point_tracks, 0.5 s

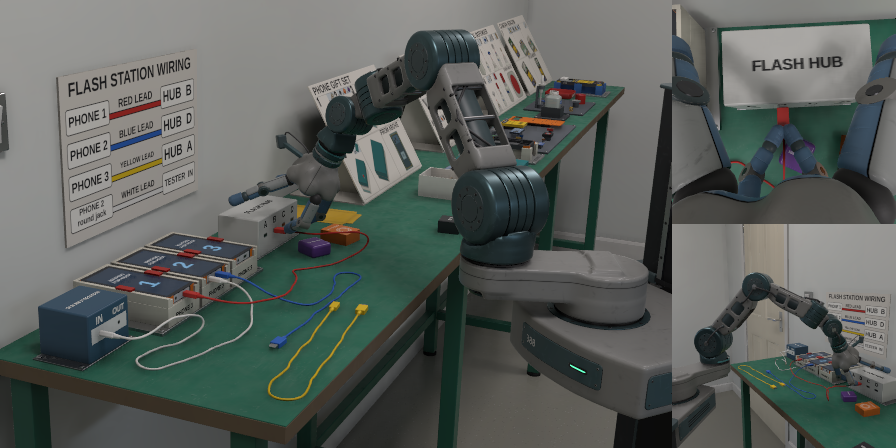R -93 0 1990, -46 77 45, 86 25 46, 116, tips 0 -126 136, 128 0 134, 0 9 154, -11 0 154. Base. Camera 645, 3 -96 -29
0: (315.2, 174.7, 1.936)
1: (256.8, 214.2, 1.959)
2: (317.7, 231.2, 2.021)
3: (0.000, -0.126, 0.136)
4: (0.128, 0.000, 0.134)
5: (0.000, 0.009, 0.154)
6: (-0.011, 0.000, 0.154)
base: (0.000, 0.000, 0.000)

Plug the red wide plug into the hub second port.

0: (314.2, 175.3, 1.936)
1: (259.0, 215.2, 1.962)
2: (312.7, 230.5, 2.018)
3: (0.000, -0.126, 0.135)
5: (-0.001, 0.000, 0.149)
6: (0.002, 0.000, 0.146)
